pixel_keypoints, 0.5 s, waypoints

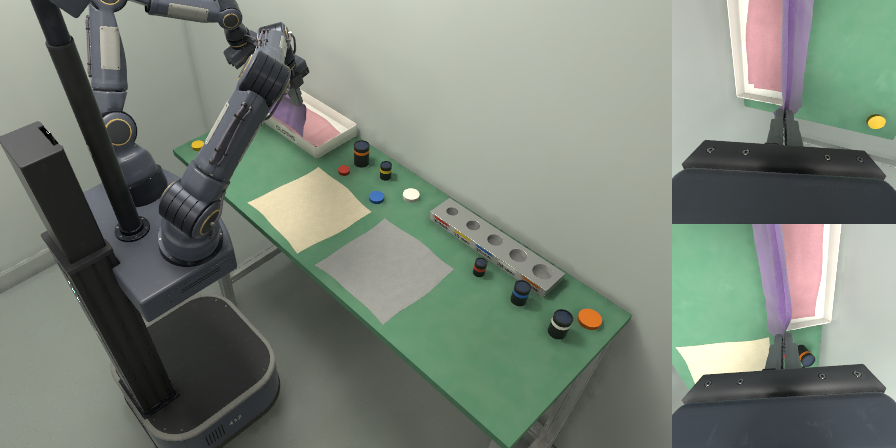R -111 -356 1677, 21 54 81, 70 -67 26, 3. L -247 -457 1782, 22 54 81, -70 67 -25, 2. Base. Camera 2002, -2 -70 -72

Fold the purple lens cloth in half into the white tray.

R465261520476308521482297520 L421224519433271520440260520 B500500500
